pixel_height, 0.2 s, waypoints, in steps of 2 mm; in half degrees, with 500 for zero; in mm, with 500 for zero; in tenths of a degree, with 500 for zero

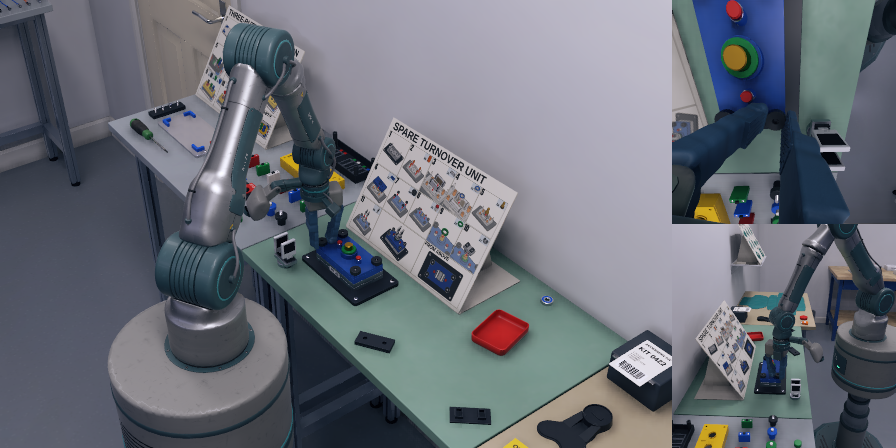R -74 1291 1735, -1 100 1, -95 0 -30, 22. Base. Camera 2218, -1 58 81, 100 2 0

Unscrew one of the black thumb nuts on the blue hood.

R318242464498441499478 B500500500
